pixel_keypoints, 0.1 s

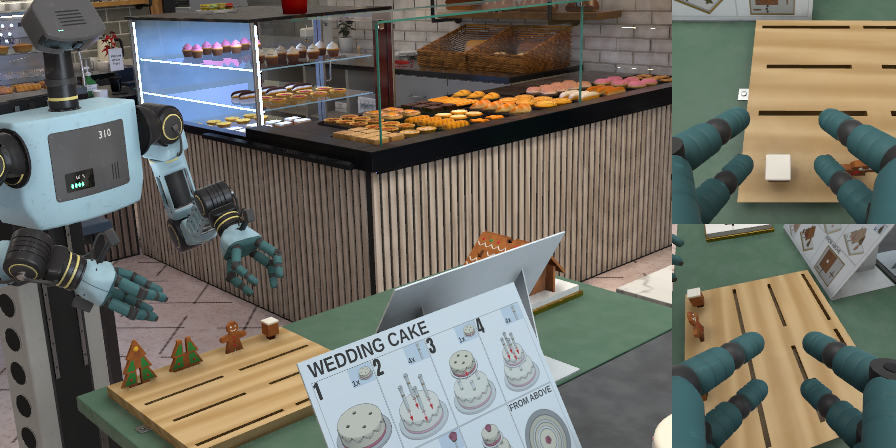R -314 134 1538, 81 38 44, 37 24 -90, 24, tips 19 -20 131, 19 20 131, -19 20 131, -19 -20 131. L -148 116 1828, 51 76 -40, -78 22 -58, 44, tips 18 30 131, 19 -30 131, -19 -30 131, -19 30 131. Base. Camera 736, -5 -96 -28

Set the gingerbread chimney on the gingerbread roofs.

R252578500315608501319622498t500501500i500501500m500501500r500500500 L404550509419623510443612508i500500500m500500500r500499500
